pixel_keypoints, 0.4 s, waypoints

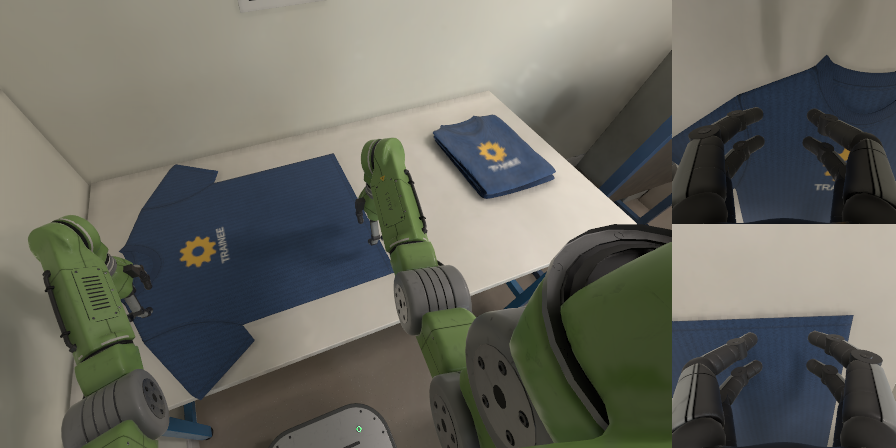R 97 11 874, 0 58 81, 34 77 -55, 56, tips 18 -37 146, 18 35 146, -18 35 146, -18 -35 146. L -458 177 755, 0 58 81, -34 -77 55, 48, tips 18 33 146, 18 -31 146, -18 -31 146, -18 31 146. Base. Head -20 54. Camera 789, 0 -58 -81

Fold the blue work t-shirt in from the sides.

R539462503529487505541522500t500500500i500502500m500502500r500498500 L274576502303590505303634498t500504501i500494501m500494501r500506501 B500500500
